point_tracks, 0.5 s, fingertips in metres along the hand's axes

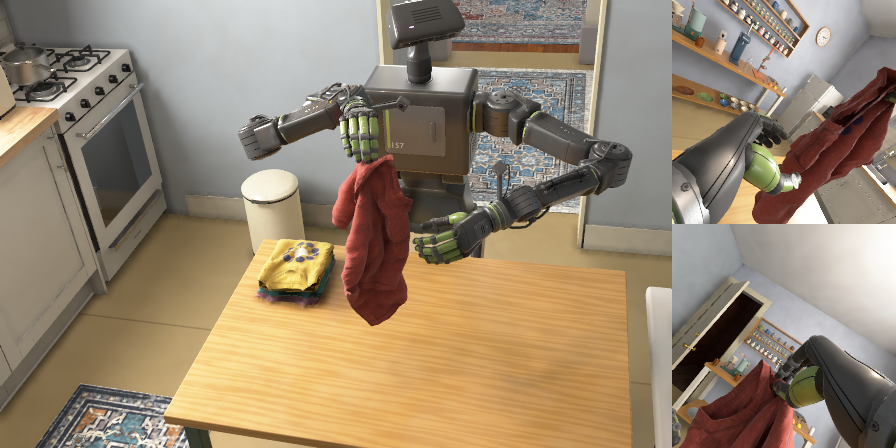R 72 -134 1584, 9 91 -40, -4 -40 -92, 0, tips 15 35 124, 20 48 125, 4 49 126, -12 47 122, -28 49 109. L 183 22 1664, -91 12 40, 29 -50 82, 55, tips 15 -12 124, 21 -82 125, 4 -82 125, -12 -82 121, -27 -84 109. Base. Camera 1352, -9 -82 -56
0: (364.5, 104.6, 1.632)
1: (370.9, 158.2, 1.593)
2: (370.9, 153.4, 1.575)
3 thumb: (0.015, 0.035, 0.124)
4 index: (0.020, 0.048, 0.125)
5 middle: (0.004, 0.049, 0.126)
6 ring: (-0.012, 0.047, 0.122)
7 little: (-0.028, 0.049, 0.109)
10: (478.7, 226.5, 1.616)
11: (426.0, 224.4, 1.694)
12: (418.9, 242.9, 1.633)
13 thumb: (0.015, -0.012, 0.124)
14 index: (0.021, -0.082, 0.125)
15 middle: (0.004, -0.082, 0.125)
16 ring: (-0.012, -0.082, 0.121)
17 little: (-0.027, -0.084, 0.109)
base: (0.000, 0.000, 0.000)

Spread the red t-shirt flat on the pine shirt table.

0: (364.6, 104.5, 1.633)
1: (370.9, 158.1, 1.593)
2: (370.9, 153.3, 1.575)
3 thumb: (0.018, 0.061, 0.113)
4 index: (0.019, 0.032, 0.117)
5 middle: (0.005, 0.040, 0.121)
7 little: (-0.027, 0.050, 0.109)
10: (462.1, 227.9, 1.630)
11: (410.6, 225.8, 1.708)
12: (403.0, 244.2, 1.647)
13 thumb: (0.015, -0.011, 0.124)
